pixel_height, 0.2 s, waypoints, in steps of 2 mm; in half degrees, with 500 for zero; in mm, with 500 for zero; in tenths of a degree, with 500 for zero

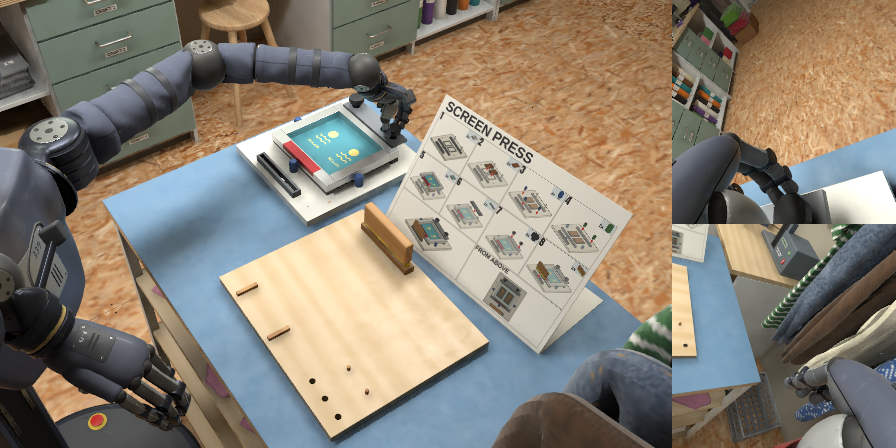R -236 734 425, 0 100 0, 99 0 -15, 96, tips 15 -12 123, 21 106 124, 4 106 125, -13 107 122, -28 104 102. L 132 988 1240, 1 100 0, -62 0 -79, 29, tips 15 -23 125, 24 -68 126, 7 -67 126, -10 -41 66, -21 -39 59. Base. Camera 1933, 0 72 69, 100 0 0

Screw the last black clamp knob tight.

R133392600t500500500 L393127472500504500483t504464486i498518494m499514492r500500497l500500497 B500500500
